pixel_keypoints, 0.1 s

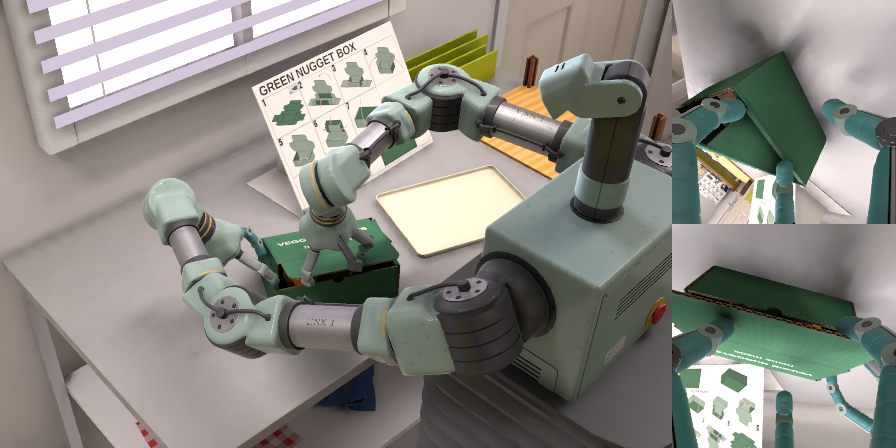R -14 53 1539, -1 48 88, -100 -2 0, 98, tips 0 -56 146, 50 30 147, -48 28 147. L -146 90 1612, 55 51 66, -77 62 16, 76, tips 0 46 146, 40 -24 147, -40 -22 147. Base. Camera 1164, 0 -78 -63

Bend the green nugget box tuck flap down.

R496489501518547500462550492t500502501i484501500m500500500 L380528503403600503440555504t500500500i501508501m501499500
